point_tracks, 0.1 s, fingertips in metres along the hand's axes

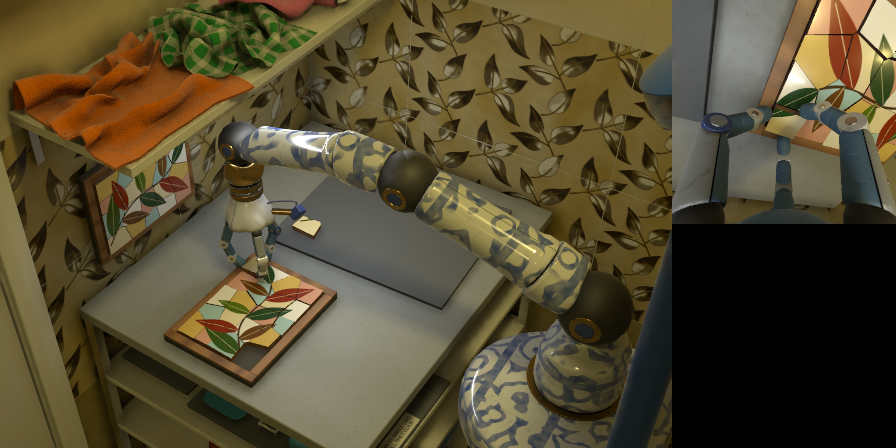R -147 71 1727, 7 83 55, -65 45 -61, 38, tips 0 -24 146, 25 15 146, -25 14 146. Base. Camera 1206, -1 -76 -65
0: (247.9, 206.8, 1.661)
1: (266.6, 254.0, 1.745)
2: (244.5, 269.1, 1.709)
3 thumb: (0.000, -0.024, 0.146)
4 index: (0.025, 0.015, 0.146)
5 middle: (-0.025, 0.014, 0.146)
base: (0.000, 0.000, 0.000)

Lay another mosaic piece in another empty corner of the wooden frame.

0: (248.0, 206.7, 1.662)
1: (267.3, 253.5, 1.746)
2: (243.8, 269.6, 1.708)
3 thumb: (0.000, -0.026, 0.146)
4 index: (0.026, 0.015, 0.146)
5 middle: (-0.026, 0.014, 0.146)
